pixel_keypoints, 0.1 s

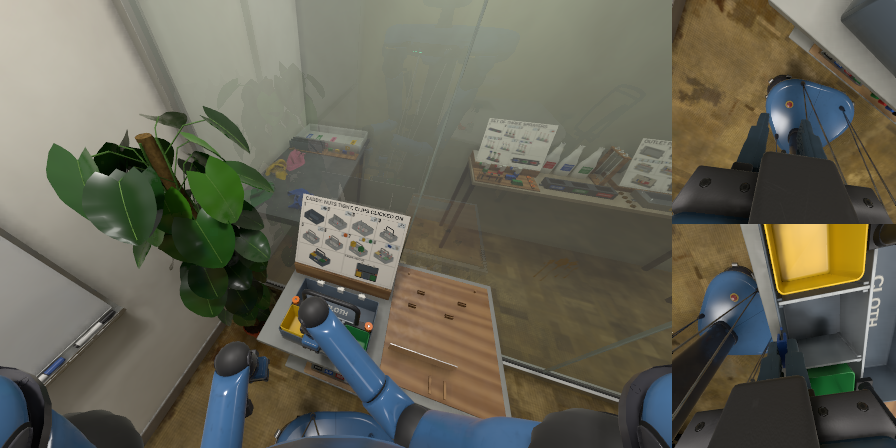R -55 376 710, 0 71 71, 34 -66 66, 10. L -234 461 677, 0 67 74, 100 -7 7, 36. Base. Camera 936, 0 -71 -71

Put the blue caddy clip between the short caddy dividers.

R479655506481680510483671501 B500500500
